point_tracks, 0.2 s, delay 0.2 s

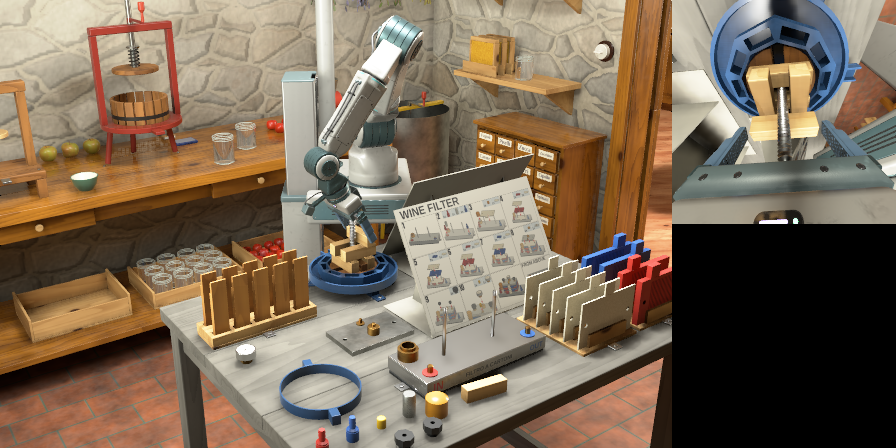R 58 16 1980, 41 72 56, -54 -30 78, 106. Base. Camera 882, -2 -93 -37
0: (338.5, 194.7, 1.913)
1: (372.1, 237.1, 1.931)
2: (344.1, 222.0, 2.030)
base: (0.000, 0.000, 0.000)

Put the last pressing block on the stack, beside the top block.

0: (348.3, 163.7, 1.871)
1: (382.4, 202.9, 1.919)
2: (339.9, 194.5, 1.985)
